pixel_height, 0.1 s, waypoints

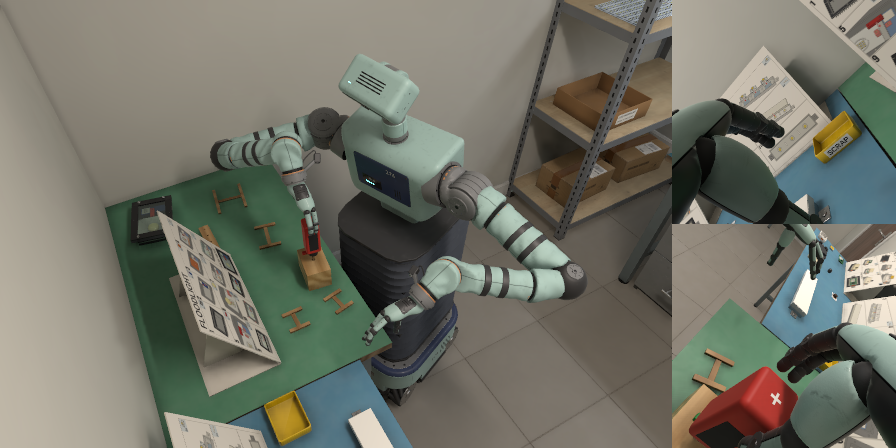R -109 940 936, 2 100 2, 32 1 -95, 58, tips 13 4 104, 18 75 105, 4 75 105. L 66 1017 636, -38 89 -24, 74 45 50, 81, tips 13 10 103, 18 -89 104, 3 -89 105. Base. Camera 1165, -3 71 70, 100 4 0

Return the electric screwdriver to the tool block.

R299207279500500500501t500500500i500500500m500500500 L381333149500500500500t500500500 B500500500
